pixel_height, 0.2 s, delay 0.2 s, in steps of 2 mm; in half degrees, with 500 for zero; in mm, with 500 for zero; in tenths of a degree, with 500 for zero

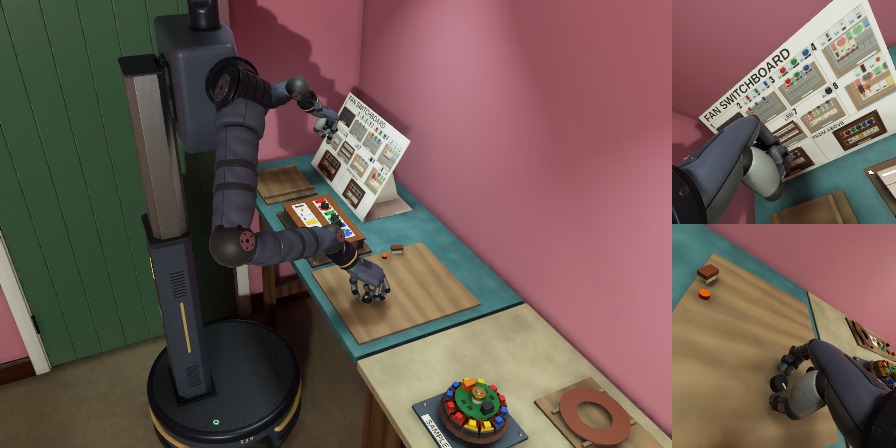R 115 1027 1148, 0 100 0, 100 0 1, 36, tips 15 22 124, 23 72 125, 6 72 125, -10 40 66, -21 39 60. L 0 865 1733, 0 100 0, -86 0 -51, 0, tips 21 -44 80, 18 -46 124, 6 -44 75, -10 -40 66, -22 -39 60. Base. Camera 1853, 2 57 82, 100 -3 0

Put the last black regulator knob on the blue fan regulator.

R366294413500500500478t500512500i500489500m500488500r500500500l500500500 L327139494t501499500i499498501m500500500r500500500l500500500 B500500500
